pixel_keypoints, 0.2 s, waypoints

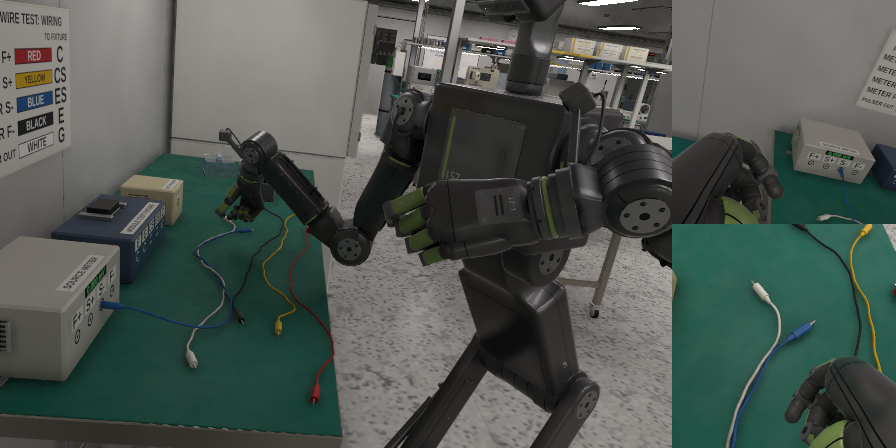R -272 -9 1330, -62 78 8, 28 12 95, 14, tips 17 27 107, 17 67 108, 7 43 74, -10 40 66, -21 39 60. L 86 3 608, -43 28 86, 90 7 42, 14, tips 17 -27 107, 18 -67 108, 6 -44 74, -10 -40 66, -21 -39 60. Base. Camera 512, 13 -94 -31

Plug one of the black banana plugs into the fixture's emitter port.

R423430533392484542397486535t500500500m500500500r500500500l500500500 L647450500590504502561501498t500500500i500500500m500500500r500500500l500500500 B500500500
